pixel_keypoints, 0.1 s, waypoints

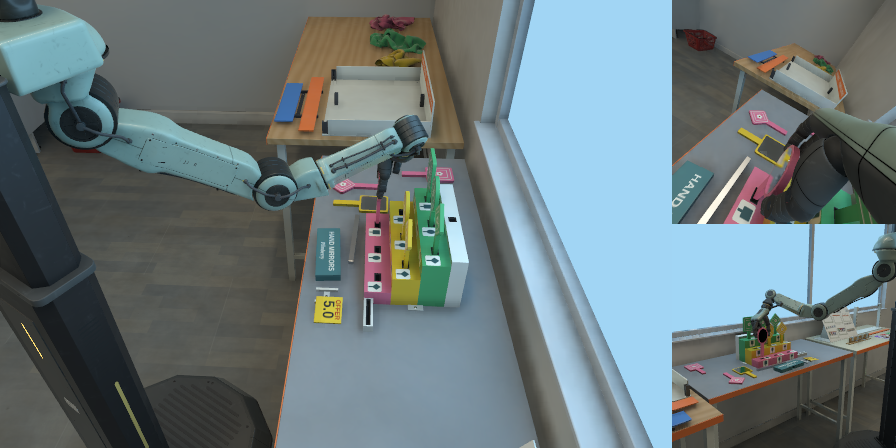R 126 -117 1420, -16 77 62, 6 -62 78, 49, tips 20 8 148, 19 100 149, 8 54 76, -13 51 67. Base. Camera 994, -1 -78 -63

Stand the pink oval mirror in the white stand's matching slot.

R554362480543426486544410478t500513499i501488499m500500501r500500500
